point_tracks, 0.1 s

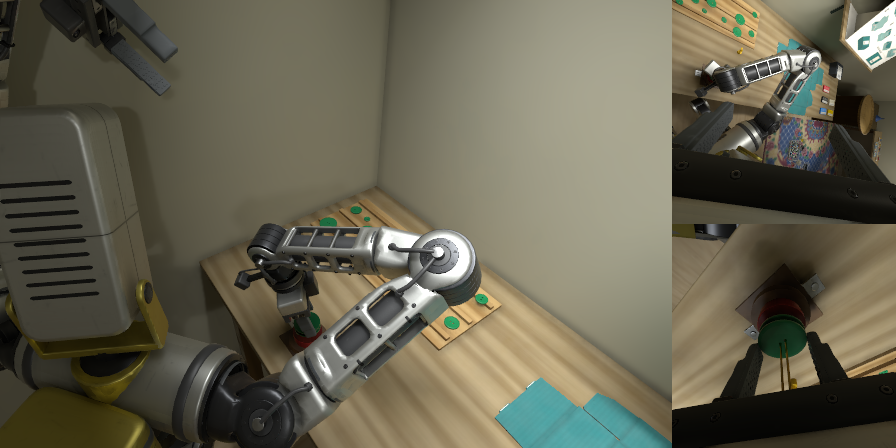R -55 187 830, 26 72 65, -14 -64 76, 52. L -203 -180 484, 68 66 31, 42 -1 -91, 110. Base. Camera 754, 0 -77 -64
0: (287.1, 279.2, 0.752)
1: (308.9, 332.6, 0.802)
2: (305.7, 303.4, 0.857)
10: (67.7, -21.0, 0.447)
11: (161.4, 44.0, 0.425)
12: (157.2, 84.2, 0.543)
base: (0.000, 0.000, 0.000)

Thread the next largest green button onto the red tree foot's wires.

0: (287.3, 281.2, 0.755)
1: (308.9, 333.1, 0.808)
2: (306.0, 305.9, 0.858)
10: (67.6, -20.9, 0.447)
11: (161.3, 44.1, 0.425)
12: (157.1, 84.2, 0.543)
